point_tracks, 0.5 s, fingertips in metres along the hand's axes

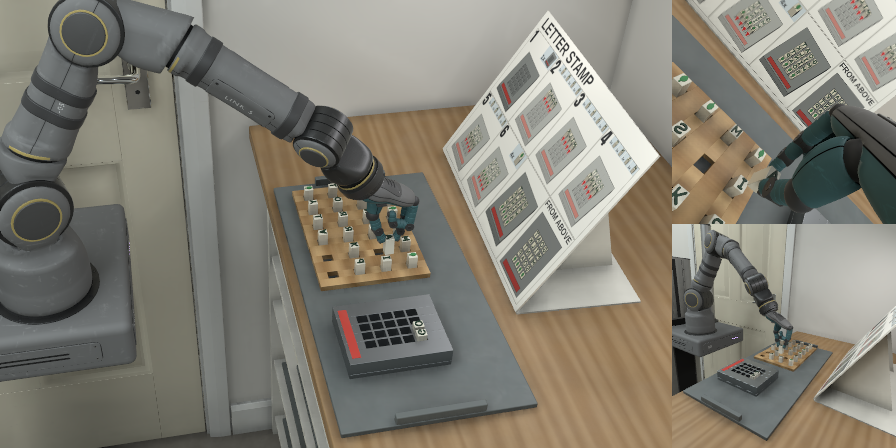R 79 16 1306, -3 78 63, 98 -11 18, 3, tips 13 27 104, 13 48 106, 5 37 56. Base. Camera 913, 3 -78 -63
0: (395.8, 165.7, 1.231)
1: (382.0, 234.9, 1.304)
2: (397.4, 233.1, 1.308)
3 thumb: (0.013, 0.027, 0.104)
4 index: (0.013, 0.048, 0.106)
5 middle: (0.005, 0.037, 0.056)
base: (0.000, 0.000, 0.000)

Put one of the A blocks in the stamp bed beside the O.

0: (423.6, 217.1, 1.141)
1: (407.9, 288.0, 1.214)
2: (422.4, 286.4, 1.218)
3 thumb: (0.014, 0.038, 0.101)
4 index: (0.015, 0.036, 0.102)
5 middle: (0.005, 0.038, 0.053)
